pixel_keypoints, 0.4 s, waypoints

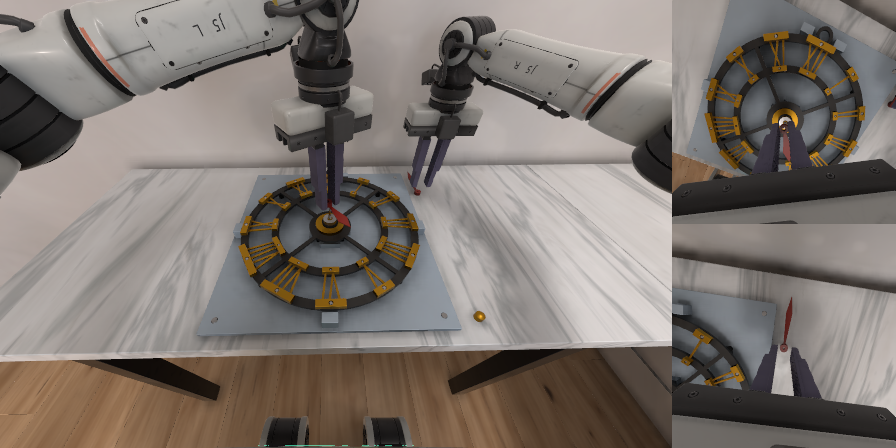R 205 -104 537, 0 70 72, 100 -2 2, 23. L -15 -45 401, 0 70 72, 83 -40 39, 15. Base. Head 0 46. Camera 353, 0 -70 -72

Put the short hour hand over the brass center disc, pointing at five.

R600359500 L491365505497460497487466513 B500500500 E500500
